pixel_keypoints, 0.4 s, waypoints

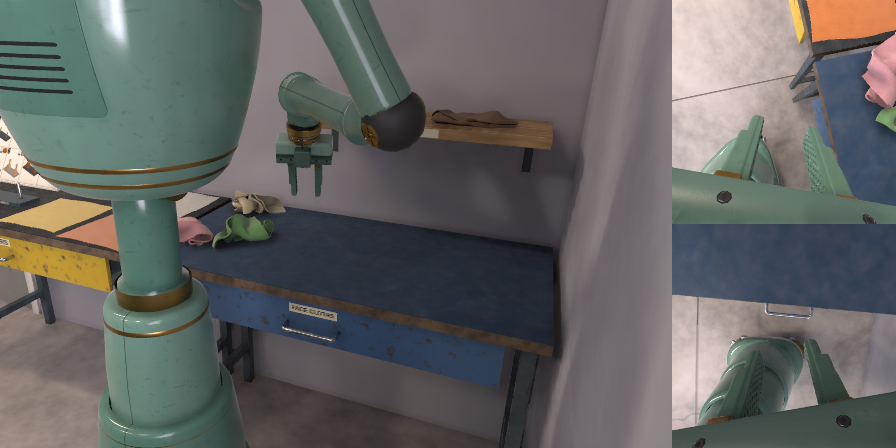R -63 -74 1084, 0 81 59, 100 4 -5, 39. L -493 -112 1152, -31 73 61, 72 -23 65, 38. Base. Camera 1390, 2 -93 -36

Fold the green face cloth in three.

R468371500 L285358500 B556526520
